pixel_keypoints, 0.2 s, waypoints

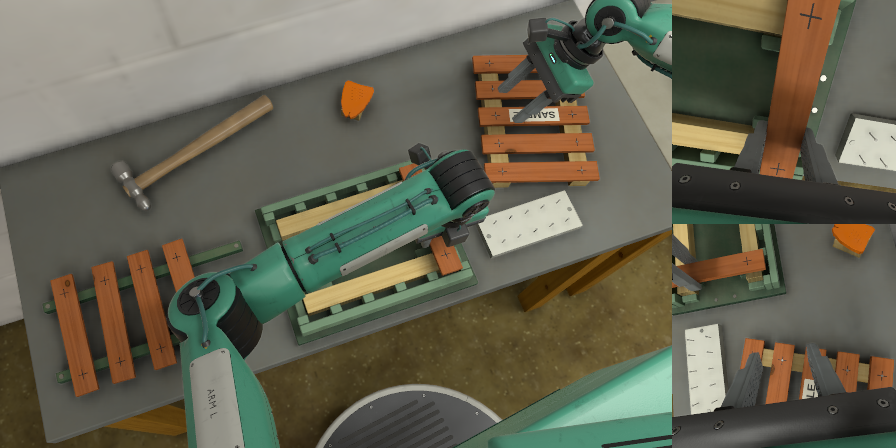R 289 -199 1039, -47 44 76, -32 -89 32, 48. L 168 19 1058, 0 35 94, 95 -30 11, 35. Base. Camera 1060, 0 -34 -94

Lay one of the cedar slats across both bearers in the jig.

R731244500 L609478514610511512585524513 B500500500
